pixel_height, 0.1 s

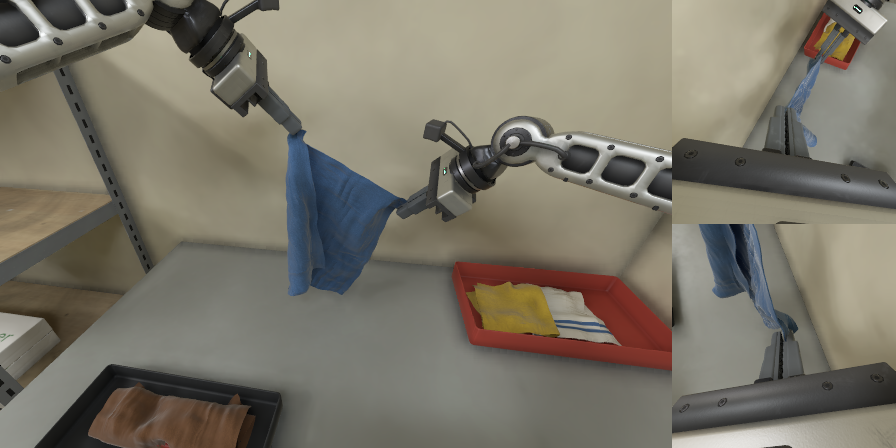R 127 254 463, -57 72 41, 28 -29 91, 2. L -69 101 464, 58 74 35, 17 31 -94, 2. Base. Head -6 32. Camera 512, 0 52 85, 100 0 0

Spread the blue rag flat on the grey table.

R417203271500501493498 L296128401505505500498 B500500500
